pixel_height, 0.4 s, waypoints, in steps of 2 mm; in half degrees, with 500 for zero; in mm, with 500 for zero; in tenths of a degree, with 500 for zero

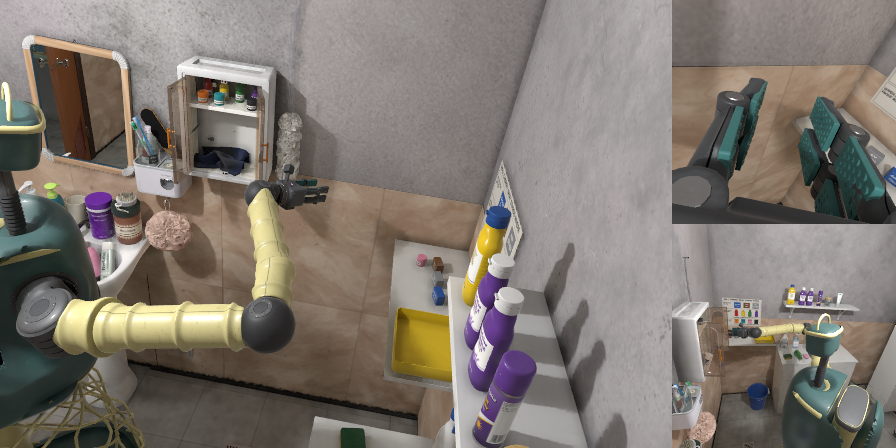R 29 827 1429, 69 25 68, 70 0 -71, 40. Base. Camera 2110, 6 55 83, 99 -11 0

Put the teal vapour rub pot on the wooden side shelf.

R273166680500471500500 B500500500
